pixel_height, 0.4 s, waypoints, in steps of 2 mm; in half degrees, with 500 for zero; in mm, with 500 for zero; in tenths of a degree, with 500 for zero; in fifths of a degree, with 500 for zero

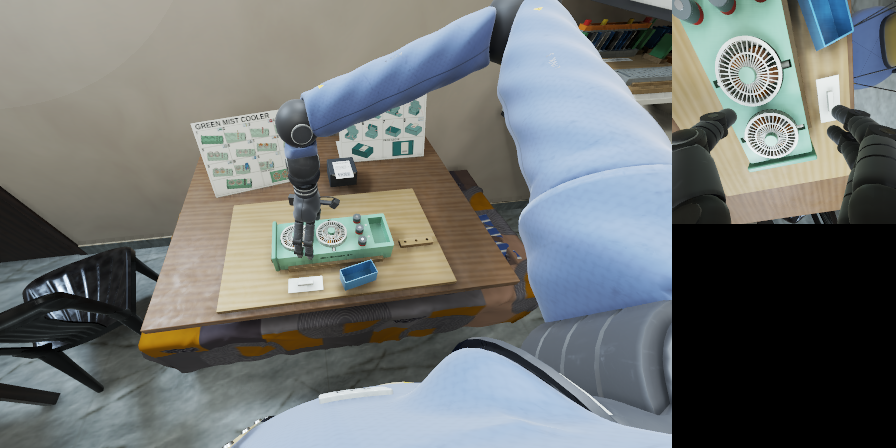R -78 624 486, 0 100 1, -18 1 -98, 125, tips 0 -75 177, 15 73 178, -15 73 178. Base. Head -18 50. Camera 1579, 0 77 64, 100 0 0

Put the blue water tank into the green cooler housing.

R322239476499532499494t500504500i500497500m500496501 B500500500 E499500
